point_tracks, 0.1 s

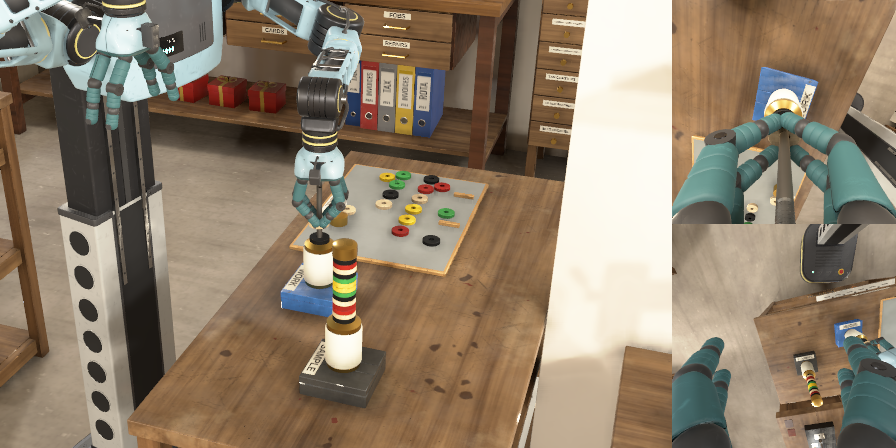R -291 -174 1385, -1 88 47, 52 -40 76, 112, tips 19 -66 131, 19 66 131, -19 66 131, -19 -66 131. L -29 -13 1686, -1 88 47, -100 -6 8, 0, tips 20 4 128, 19 -8 129, -19 -11 130, -19 12 130. Base. Camera 953, 1 -88 -47
0: (124.9, 20.4, 1.328)
1: (100.6, 116.7, 1.335)
2: (162.7, 88.8, 1.435)
3: (0.019, -0.066, 0.131)
4: (0.019, 0.066, 0.131)
5: (-0.019, 0.066, 0.131)
6: (-0.019, -0.066, 0.131)
10: (318.8, 152.5, 1.630)
11: (312.7, 215.1, 1.687)
12: (324.1, 215.7, 1.685)
13: (0.020, 0.004, 0.128)
14: (0.019, -0.008, 0.129)
15: (-0.019, -0.011, 0.130)
16: (-0.019, 0.012, 0.130)
base: (0.000, 0.000, 0.000)

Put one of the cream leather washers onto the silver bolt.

0: (124.8, 20.4, 1.329)
1: (100.5, 116.7, 1.335)
2: (162.6, 88.8, 1.435)
10: (318.5, 151.8, 1.629)
11: (312.0, 214.3, 1.686)
12: (324.2, 215.1, 1.684)
13: (0.019, 0.015, 0.130)
14: (0.019, -0.012, 0.129)
15: (-0.019, -0.013, 0.129)
16: (-0.019, 0.012, 0.128)
